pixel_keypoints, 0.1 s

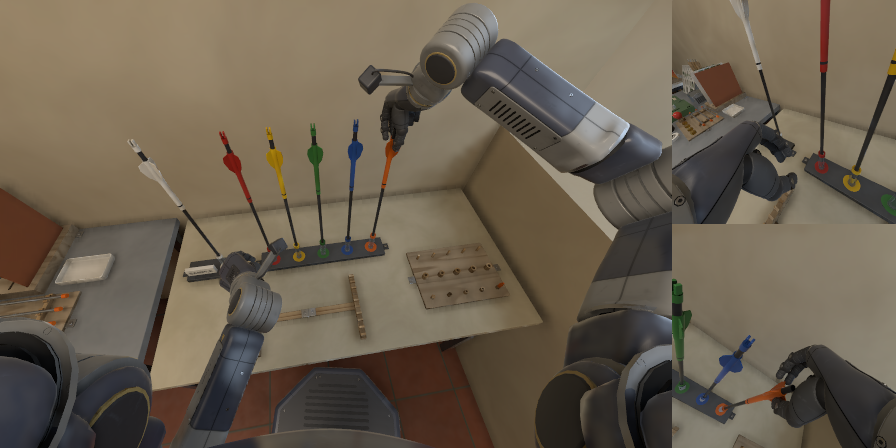R 123 -181 543, 3 59 80, -16 -79 59, 26, tips 14 28 124, 25 69 125, 6 68 125, -10 42 60, -22 40 54. L -200 106 632, 12 16 98, 88 44 -18, 22, tips 16 -28 125, 24 -66 125, 7 -65 126, -10 -40 66, -21 -39 60. Base. Camera 789, 0 -59 -81

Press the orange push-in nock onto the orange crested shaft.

R569268464561370473555354467t501500500i499498501m500498501r500499503l500500503 L395561501428568499412554502t500500500i500499500m499499500r500500500l501500499 B500500500
